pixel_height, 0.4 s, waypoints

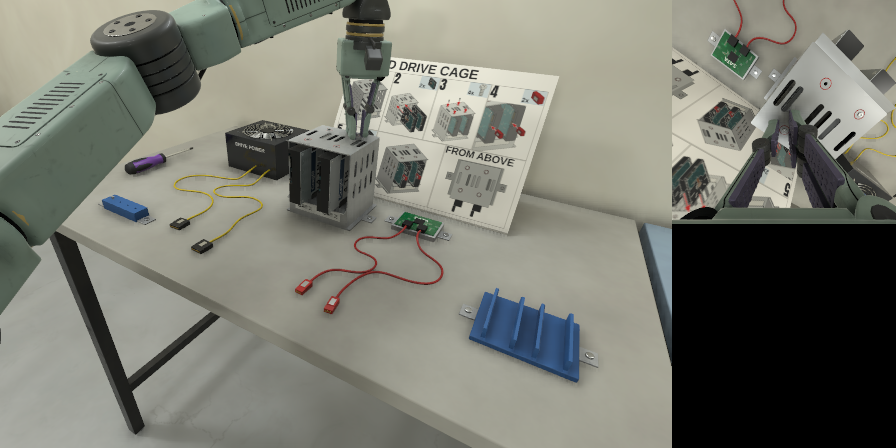R 50 202 695, 0 100 0, -99 0 -15, 12. Base. Camera 368, 2 51 86, 100 -4 0

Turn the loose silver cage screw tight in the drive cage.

R359126166500396500499 B499500500
